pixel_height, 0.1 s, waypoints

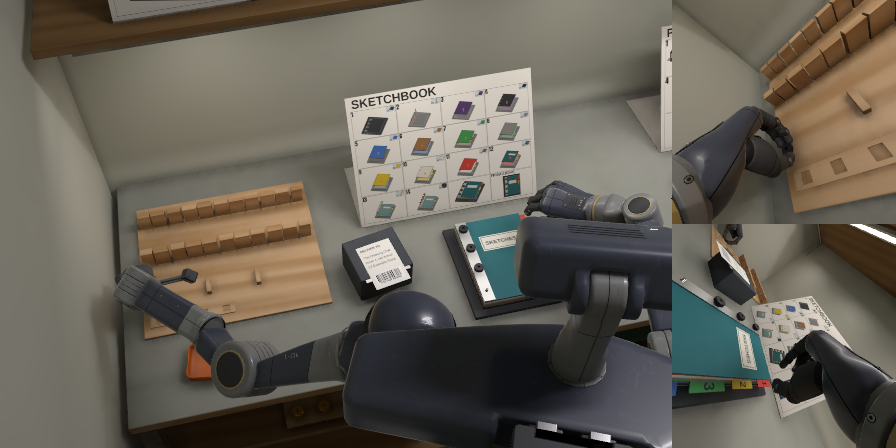R 376 1325 1096, -31 83 46, -86 -45 24, 9, tips 15 30 124, 15 64 126, 6 44 74, -10 40 66, -21 39 60. L -452 1398 947, -7 100 -1, 32 1 -95, 13, tips 15 -33 124, 24 -60 125, 6 -62 125, -10 -40 61, -21 -40 55. Base. Camera 1422, -3 77 63, 100 4 0

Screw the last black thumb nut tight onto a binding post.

R536215097t500500500i500500500m500500499r500500499l500500500 L150286073500500500487t501491498i499504498m500505498r500499496l499498496 B500500500
